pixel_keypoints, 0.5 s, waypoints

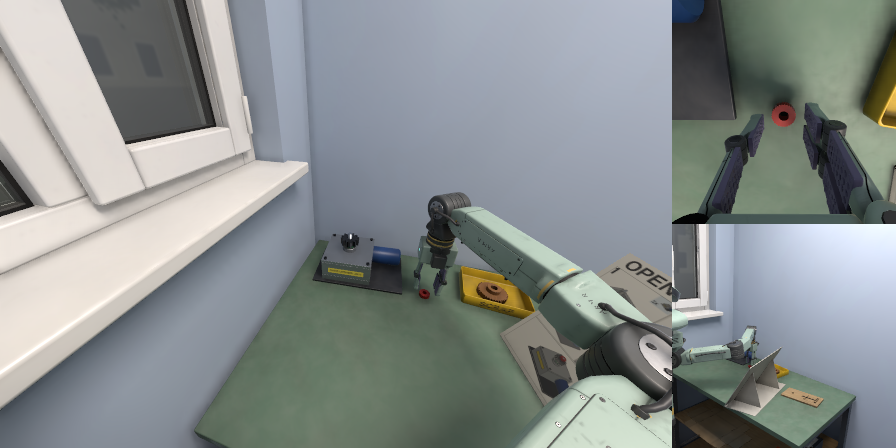R 262 173 663, 0 86 52, 98 11 -18, 44. Base. Camera 538, 0 -86 -51

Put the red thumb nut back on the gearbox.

R596551524576596521599601521 B500500500
